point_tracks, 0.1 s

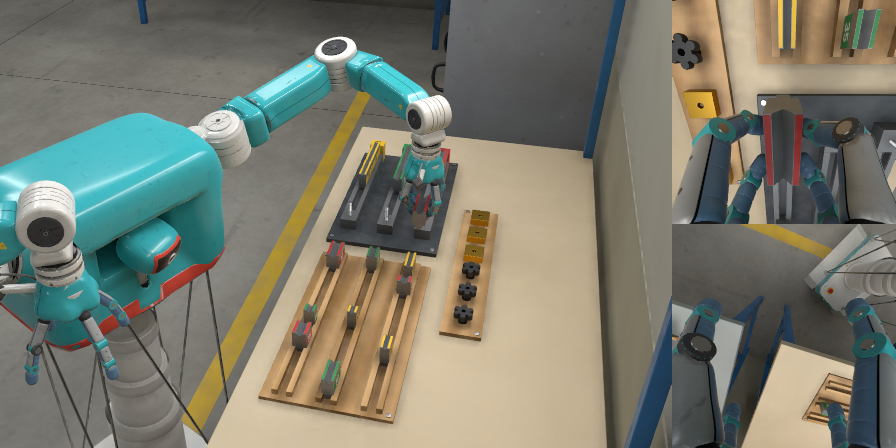R -350 168 1046, 0 83 56, 64 -43 64, 126, tips 0 -73 123, 72 0 123, 0 72 123, -72 0 123. L 182 -38 1631, 0 83 56, -86 29 -43, 36, tips 0 23 122, 26 0 122, 0 -26 122, -24 0 122. Base. Camera 1871, 0 -83 -56
0: (60.8, 276.6, 0.978)
1: (30.6, 375.7, 0.999)
2: (122.2, 318.7, 1.092)
3: (0.000, -0.073, 0.123)
4: (0.072, 0.000, 0.123)
5: (0.000, 0.072, 0.123)
6: (-0.072, 0.000, 0.123)
10: (424.4, 155.7, 1.564)
11: (409.8, 208.7, 1.620)
12: (431.0, 201.5, 1.643)
13: (0.000, 0.023, 0.122)
14: (0.026, 0.000, 0.122)
15: (0.000, -0.026, 0.122)
16: (-0.024, 0.000, 0.122)
base: (0.000, 0.000, 0.000)

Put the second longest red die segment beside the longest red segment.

0: (60.4, 276.7, 0.978)
1: (30.2, 375.9, 0.999)
2: (121.9, 318.9, 1.092)
10: (428.2, 142.8, 1.605)
11: (416.6, 194.0, 1.663)
12: (431.8, 188.9, 1.681)
13: (0.000, -0.003, 0.107)
14: (-0.011, 0.000, 0.097)
15: (0.002, 0.011, 0.098)
16: (0.012, 0.000, 0.098)
